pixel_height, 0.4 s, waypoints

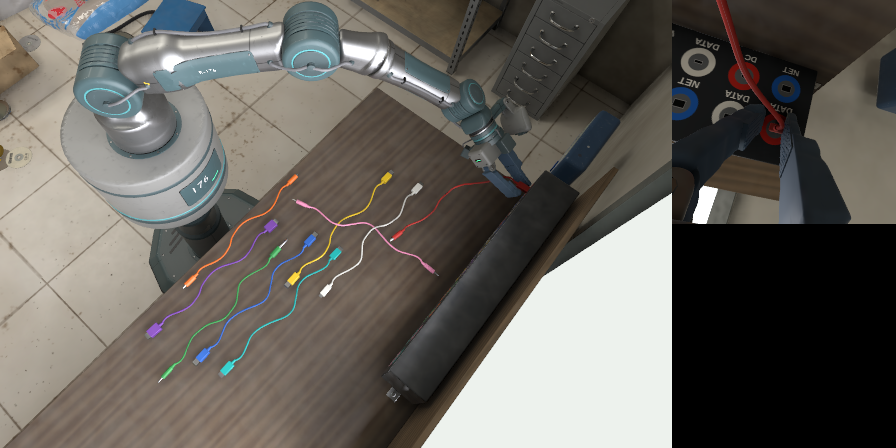R 454 966 507, 65 51 -56, 65 0 76, 25. Base. Camera 1067, 1 92 38, 100 -1 0

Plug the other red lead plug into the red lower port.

R517177109500500500505 B500500500
